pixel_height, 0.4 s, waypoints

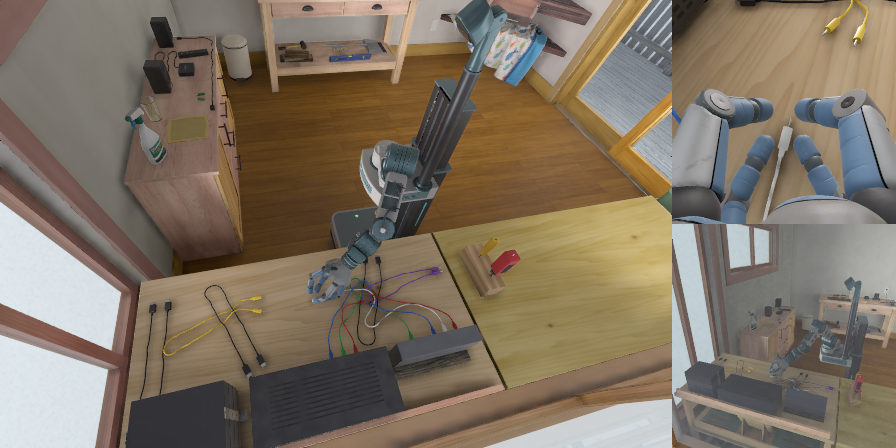R 2 1025 410, -61 67 -43, -2 53 85, 36, tips 0 -28 157, 27 0 157, 0 27 157, -28 0 157. Base. Camera 1083, 5 82 57, 100 -7 0

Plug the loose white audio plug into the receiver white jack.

R317296030500500500493t500506500i494500500m500494500r506500500
